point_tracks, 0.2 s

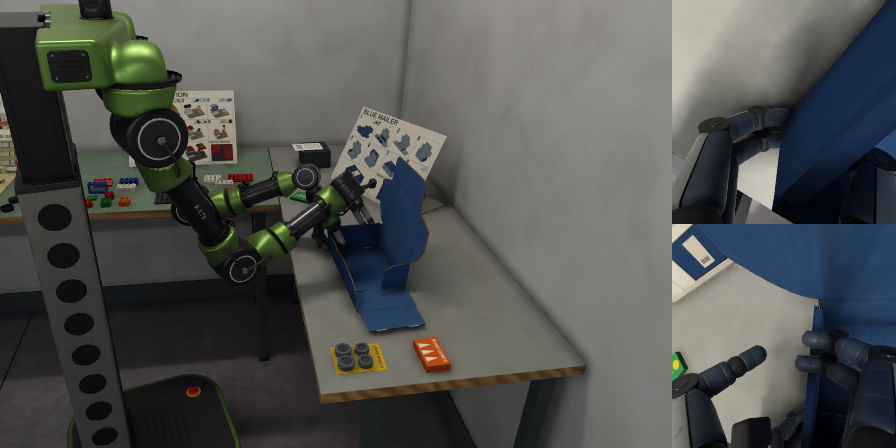R 81 -22 1618, 36 52 77, 39 67 -63, 30, tips 0 -26 129, 12 25 131, -12 17 126. L -21 76 1611, 4 82 57, 72 37 -59, 0, tips 0 16 125, 12 -3 131, -12 3 127. Base. Camera 1613, 4 -89 -46
0: (348.1, 193.1, 1.525)
1: (358.4, 210.3, 1.634)
2: (365.4, 221.2, 1.602)
3: (0.000, -0.026, 0.129)
4: (0.012, 0.025, 0.131)
5: (-0.012, 0.017, 0.126)
10: (325.9, 215.2, 1.542)
11: (330.3, 249.8, 1.605)
12: (325.5, 247.1, 1.617)
13: (0.000, 0.016, 0.125)
14: (0.012, -0.003, 0.131)
15: (-0.012, 0.003, 0.127)
base: (0.000, 0.000, 0.000)

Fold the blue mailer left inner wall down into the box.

0: (347.3, 199.5, 1.533)
1: (356.4, 214.4, 1.646)
2: (364.7, 228.2, 1.608)
5: (-0.012, 0.040, 0.138)
10: (326.4, 215.1, 1.541)
11: (330.9, 249.8, 1.604)
12: (326.1, 247.1, 1.615)
13: (0.000, 0.010, 0.121)
14: (0.012, 0.009, 0.122)
15: (-0.012, 0.008, 0.123)
